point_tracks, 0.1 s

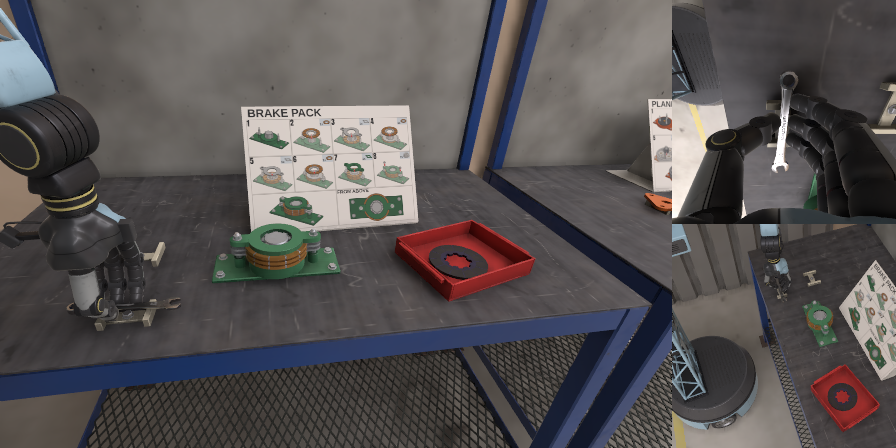R -362 126 588, -5 84 54, -16 -54 83, 7, tips 0 -16 175, 30 16 178, 0 15 178, -30 14 178. Base. Camera 447, 4 -87 -49
0: (86.9, 240.5, 0.523)
1: (107.5, 307.2, 0.577)
2: (113.4, 295.2, 0.599)
3: (0.000, -0.016, 0.175)
4: (0.030, 0.016, 0.178)
5: (0.000, 0.015, 0.178)
6: (-0.030, 0.014, 0.178)
base: (0.000, 0.000, 0.000)

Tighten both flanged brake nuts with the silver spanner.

0: (81.0, 223.3, 0.509)
1: (103.5, 291.7, 0.566)
2: (108.0, 283.1, 0.582)
3: (0.000, 0.003, 0.167)
4: (0.030, 0.005, 0.174)
5: (0.000, 0.004, 0.173)
6: (-0.030, 0.002, 0.173)
